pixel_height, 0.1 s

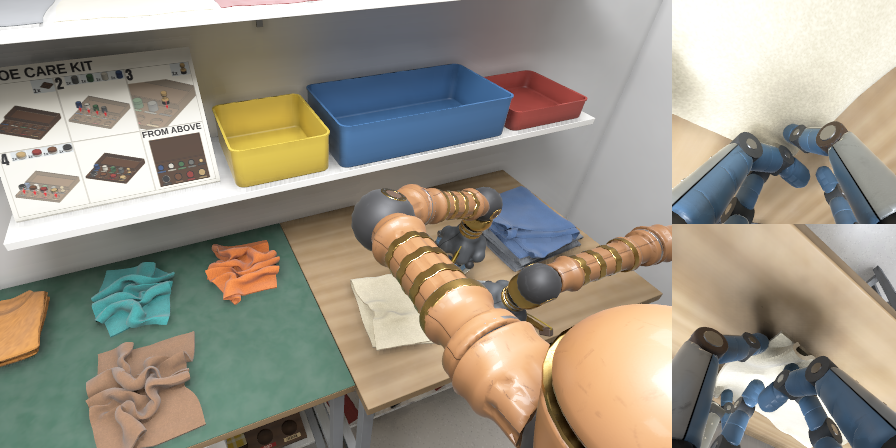R 369 898 703, -15 91 39, -97 -6 -24, 30, tips 0 -37 180, -21 0 142, 0 12 178, -48 0 179. L 330 897 883, -11 98 17, -97 -7 -24, 14, tips 0 12 179, -21 0 142, 0 -21 179, -72 0 179. Base. Camera 920, 0 64 77, 100 -1 0

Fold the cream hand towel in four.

R475320021500500501495t500508503i500500501m501500500r500500500 L447269022500500500499t500499500i500500500m500501500r500500500
